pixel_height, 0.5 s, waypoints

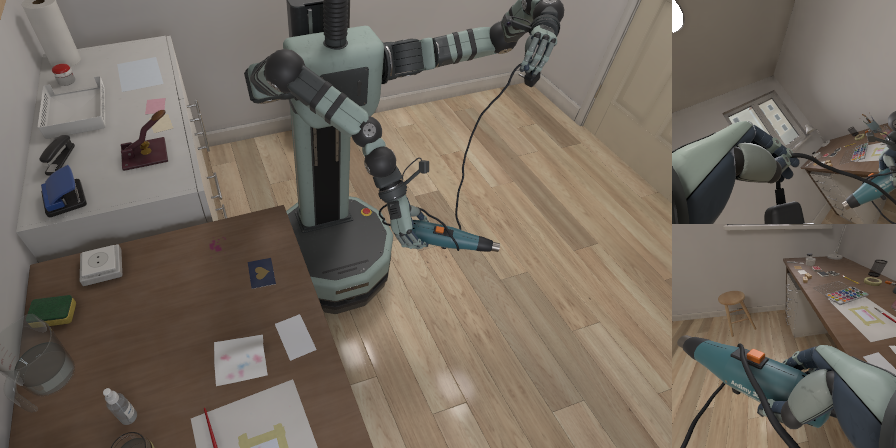R 204 840 726, 69 72 5, -24 30 -92, 38, tips 14 12 104, 19 65 105, 7 61 106, -10 61 102. L 422 557 971, -40 66 -63, 8 71 70, 0, tips 12 -46 99, 18 -37 103, 4 -31 99, -10 -38 103. Camera 1025, 0 74 67, 100 0 0

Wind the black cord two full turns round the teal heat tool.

R425205165489474504486t508560460i498460482m498475489r500492498 L532070538502500498500t511463461i496529478m501506496r500500500
